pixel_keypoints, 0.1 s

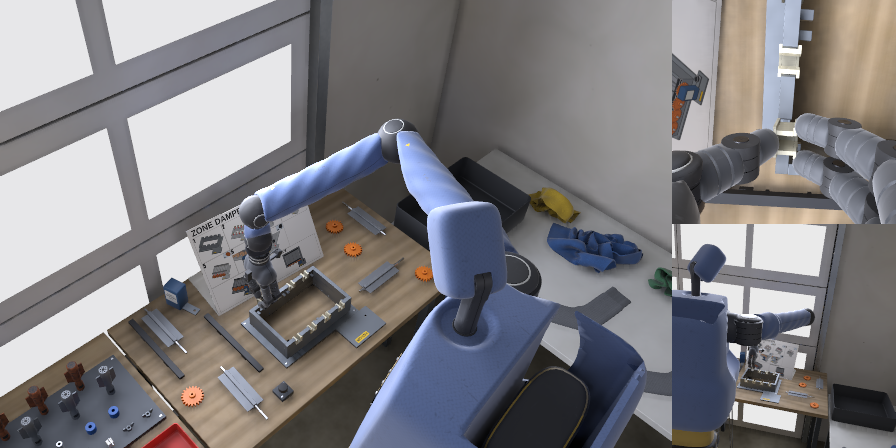R -228 222 2023, -6 69 72, 70 54 -46, 11, tips 0 -15 176, 15 17 177, -15 18 177. Base. Camera 1736, 5 -69 -72

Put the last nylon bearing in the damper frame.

R425572498423604499427610502t500508497i500496498m500495498 B500500500
